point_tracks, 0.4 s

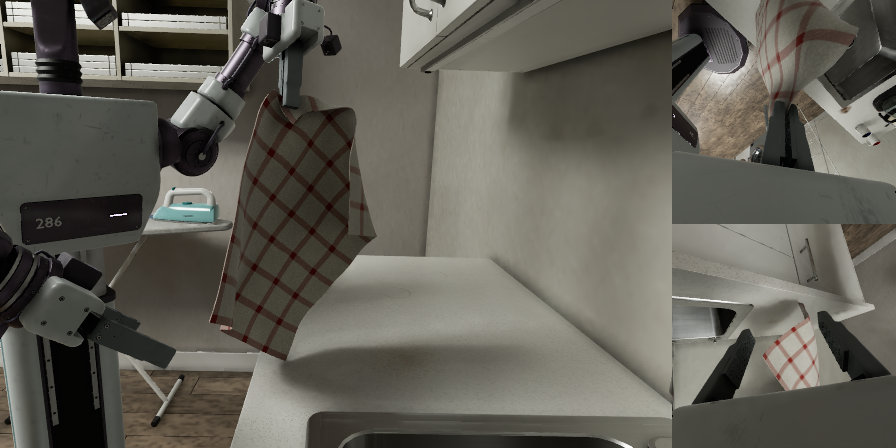R -221 135 510, 52 53 67, -71 -17 68, 85. L -67 -158 628, -4 100 -5, 52 -2 -85, 3. Camera 376, 3 -98 -21
0: (44.3, 296.0, 0.430)
1: (164.2, 356.4, 0.475)
2: (126.0, 325.0, 0.546)
10: (291.4, 29.7, 0.633)
11: (291.1, 110.2, 0.618)
12: (284.3, 114.0, 0.637)

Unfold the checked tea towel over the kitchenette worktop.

0: (45.1, 296.0, 0.430)
1: (164.7, 356.5, 0.475)
2: (126.4, 325.0, 0.546)
10: (291.2, 29.5, 0.634)
11: (290.3, 109.7, 0.618)
12: (284.2, 113.2, 0.635)
